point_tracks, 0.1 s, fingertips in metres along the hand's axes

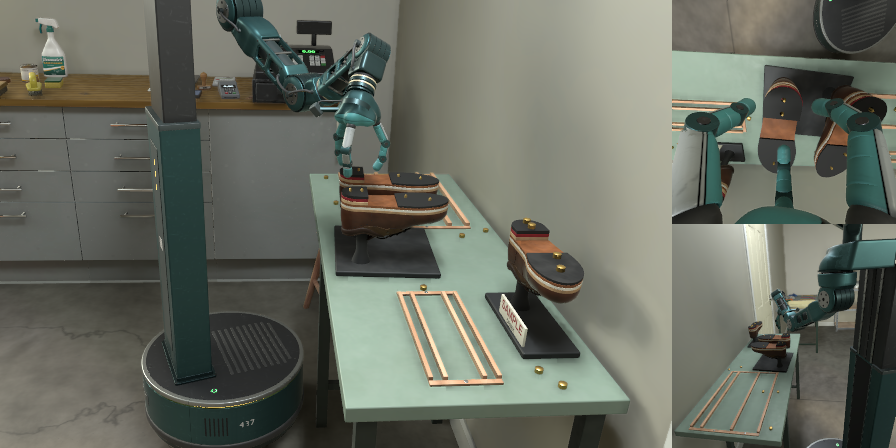R 44 -133 1379, -3 92 39, 38 -35 86, 76, tips 0 -47 155, 40 23 154, -40 23 154. Base. Camera 657, 3 -92 -39
0: (357.4, 108.6, 1.333)
1: (347.0, 168.6, 1.338)
2: (362.3, 157.0, 1.421)
3 thumb: (0.000, -0.047, 0.155)
4 index: (0.040, 0.023, 0.154)
5 middle: (-0.040, 0.023, 0.154)
base: (0.000, 0.000, 0.000)

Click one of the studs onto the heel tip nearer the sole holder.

0: (357.5, 108.6, 1.333)
1: (341.3, 173.0, 1.310)
2: (367.2, 153.3, 1.450)
3 thumb: (0.000, -0.083, 0.153)
4 index: (0.073, 0.042, 0.152)
5 middle: (-0.072, 0.042, 0.152)
